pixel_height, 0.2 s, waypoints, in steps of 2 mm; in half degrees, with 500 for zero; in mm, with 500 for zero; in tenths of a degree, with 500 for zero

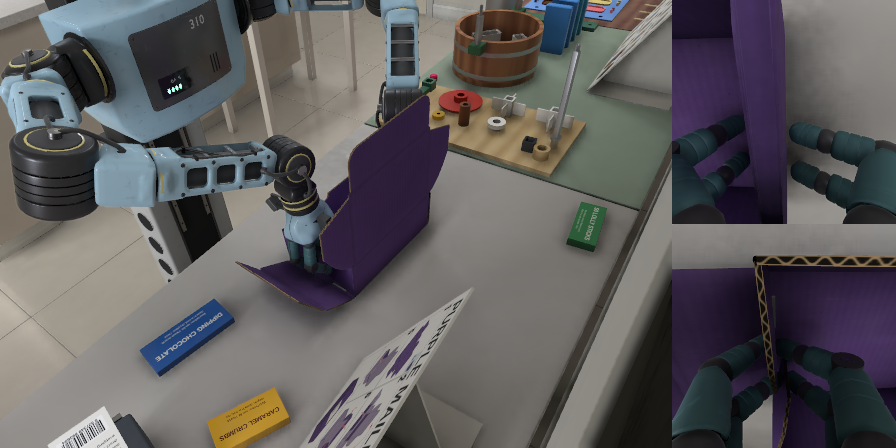R -78 655 618, 15 99 -4, 63 -7 78, 0, tips 19 -16 134, 19 -1 124, -19 7 128, -19 -8 129. L 72 676 781, -3 100 -3, 67 5 74, 34, tips 19 11 109, 19 -39 121, -19 -39 121, -19 13 109. Base. Camera 1486, -6 67 74, 100 8 0

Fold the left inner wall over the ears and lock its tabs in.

R322262415500500500501t500503499i500492495m500489494r500512495 L399207403503500497495t500495500i500501500m500500500r500495500 B500500500
